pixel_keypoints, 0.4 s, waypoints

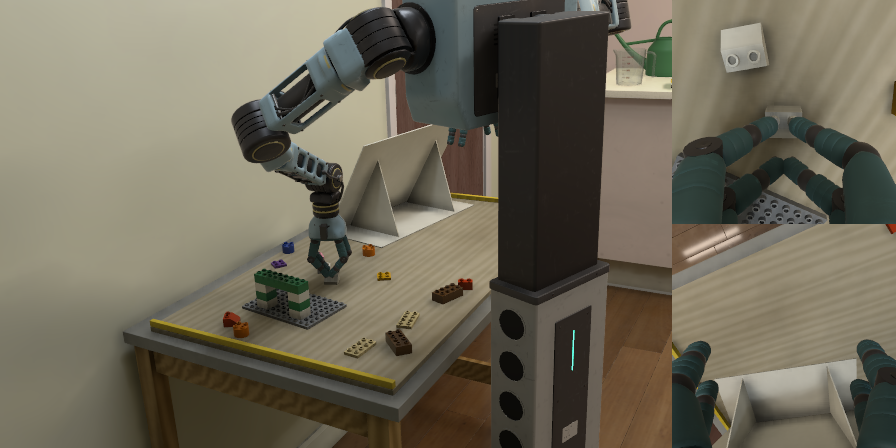R 343 -218 1861, 7 94 32, -79 25 -55, 112, tips 19 -66 131, 19 66 131, -19 66 131, -19 -66 131. L -13 104 1733, 7 94 33, 98 0 -19, 8, tips 18 11 131, 19 -12 131, -19 -6 129, -19 6 129. Base. Camera 1465, -7 -94 -32

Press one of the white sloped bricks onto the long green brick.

R636294500 L489483497497556498489557496t500485493i500521490m500514492r500486492 B500500500
